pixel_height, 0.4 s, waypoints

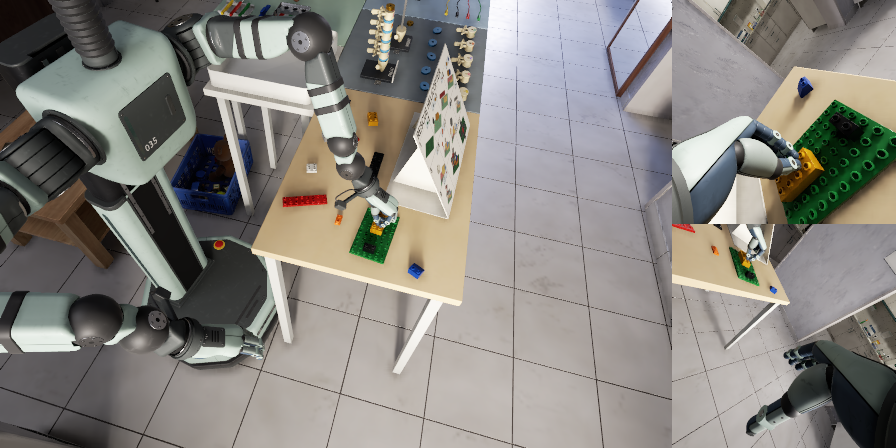R -175 755 239, 0 100 0, 98 0 18, 81, tips 13 -10 103, 18 89 104, 3 90 105, -11 90 102. L 148 869 615, 4 100 -1, -94 4 34, 0, tips 12 -30 106, 18 -38 103, 4 -34 94, -8 -35 51. Base. Camera 908, 2 82 57, 100 -3 0

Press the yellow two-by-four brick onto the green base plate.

R233348152500500501500 L377226013503500503556t500541498i496448501m501498469r500501505 B500500500
